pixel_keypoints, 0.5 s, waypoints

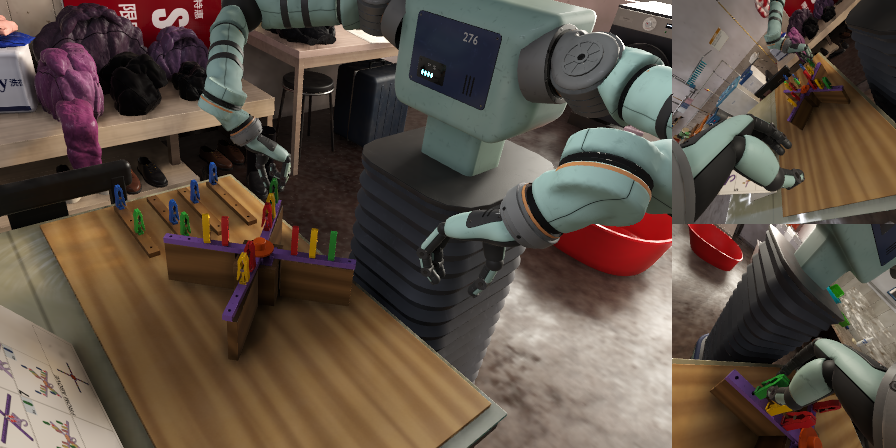R -128 -82 1043, -8 83 56, 99 11 -3, 6, tips 13 26 104, 13 52 105, 6 38 53. L 139 64 581, -10 82 56, 85 36 -39, 31, tips 12 -18 104, 18 -61 105, 4 -62 105. Base. Camera 703, 9 -83 -55

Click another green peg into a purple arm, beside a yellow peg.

R437364504434443503443445503t500507498i501492498m500500500 L645448500t500500500i500501500m500500500 B500500500
